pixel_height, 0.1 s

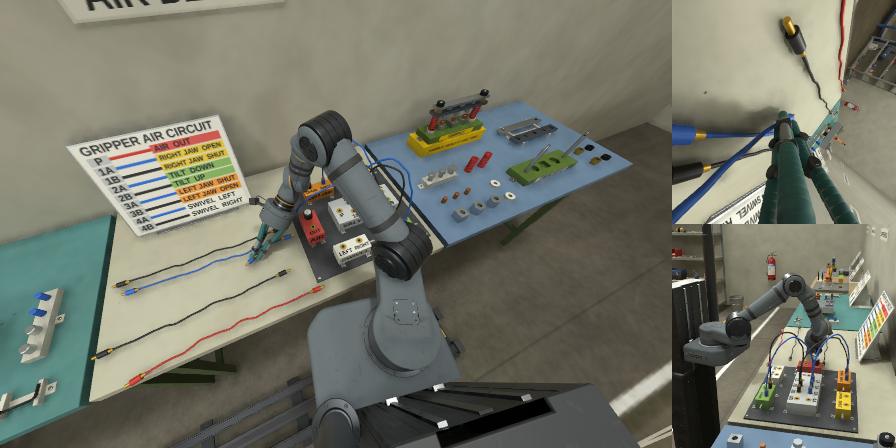R -270 679 349, -52 70 -49, 42 -29 -86, 12. Base. Head -13 55. Camera 709, 0 82 57, 100 0 0

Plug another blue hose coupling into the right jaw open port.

R256248050516484505488 B500500500
